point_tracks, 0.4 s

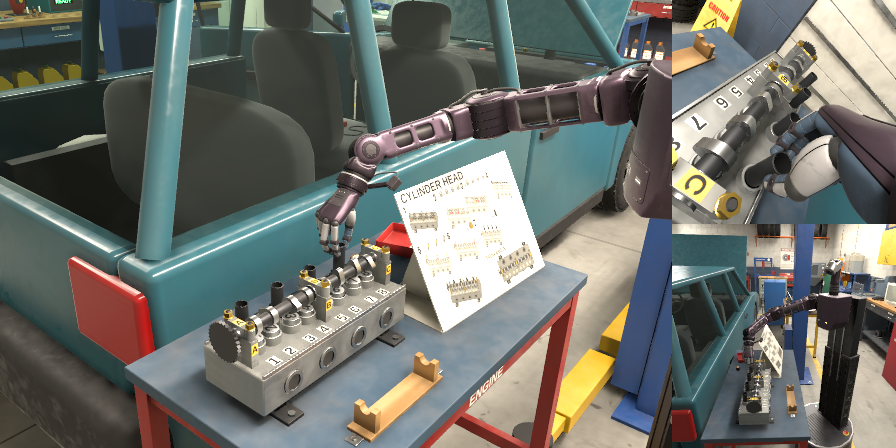R 5 48 1313, -2 91 41, -64 31 -70, 19, tips 12 20 105, 20 51 106, 5 52 105, -9 34 53, -18 33 48. Base. Camera 1559, 2 -91 -41
0: (339.0, 191.1, 1.264)
1: (343.8, 243.9, 1.327)
2: (331.5, 250.3, 1.300)
3: (0.012, 0.020, 0.105)
4: (0.020, 0.051, 0.106)
5: (0.005, 0.052, 0.105)
6: (-0.009, 0.034, 0.053)
7: (-0.018, 0.033, 0.048)
base: (0.000, 0.000, 0.000)

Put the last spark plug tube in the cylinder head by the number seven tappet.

0: (339.0, 193.8, 1.266)
1: (341.6, 247.6, 1.324)
2: (333.9, 251.7, 1.307)
3: (0.013, 0.026, 0.104)
4: (0.019, 0.047, 0.105)
5: (0.005, 0.051, 0.105)
7: (-0.017, 0.033, 0.048)
